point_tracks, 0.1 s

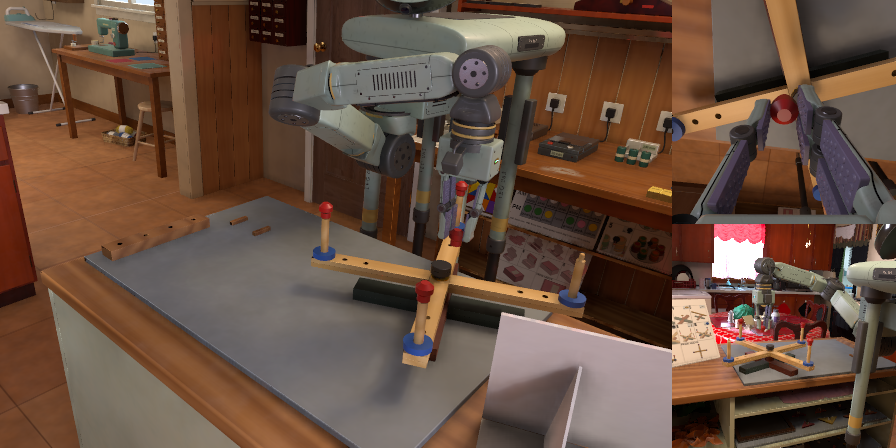R 197 5 893, -5 91 41, -84 -26 48, 23. Base. Camera 556, 4 -91 -41
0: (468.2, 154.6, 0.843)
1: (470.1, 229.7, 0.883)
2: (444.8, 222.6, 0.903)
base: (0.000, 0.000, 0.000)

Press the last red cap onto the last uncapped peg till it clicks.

0: (503.4, 151.1, 0.833)
1: (497.2, 225.6, 0.877)
2: (485.1, 222.2, 0.887)
